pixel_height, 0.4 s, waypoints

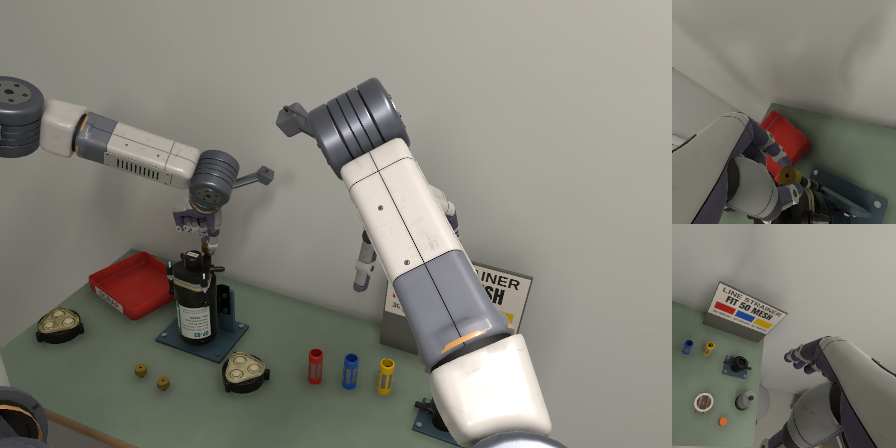R 91 402 591, 0 100 0, 67 0 74, 96, tips 15 -12 123, 21 106 124, 4 106 125, -13 107 122, -28 104 102. L -210 667 1006, 1 100 0, 52 0 -86, 8, tips 16 -31 124, 16 -61 125, 6 -45 62, -10 -43 56, -22 -42 51. Camera 875, 3 52 86, 100 -6 0

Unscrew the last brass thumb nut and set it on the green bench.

R393259474500500500500 L206242211499499501505t500503500i500496500m500500500r500500500l500500500
